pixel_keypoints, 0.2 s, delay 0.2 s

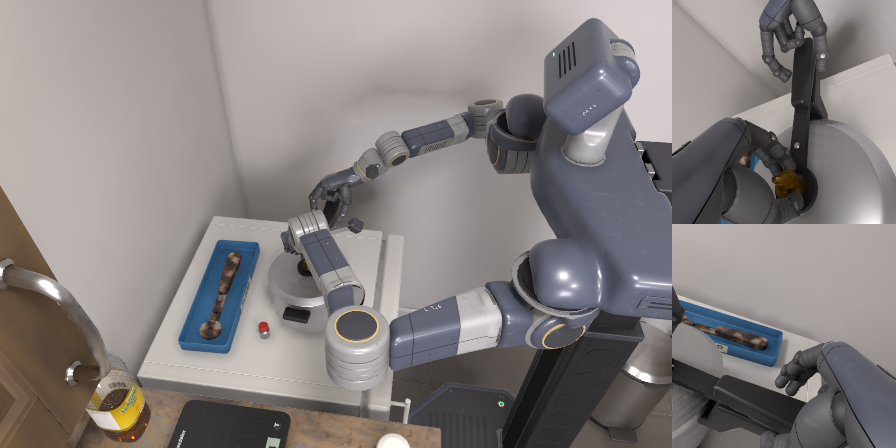R -21 -25 1326, -23 89 40, -96 -28 9, 44, tips 15 17 125, 23 76 125, 7 76 125, -10 40 66, -21 39 60. L -63 86 1193, 1 73 68, 26 66 -71, 21, tips 16 -30 124, 23 -65 125, 7 -67 125, -10 -43 56, -22 -42 51. Base. Camera 1894, -2 -73 -68

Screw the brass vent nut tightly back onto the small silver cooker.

R502420500t500500500i500500501m500500500r500500500l500500500 L468498501468559506473548496t498485495i499504499m500508497r500500500l501501501 B500500500
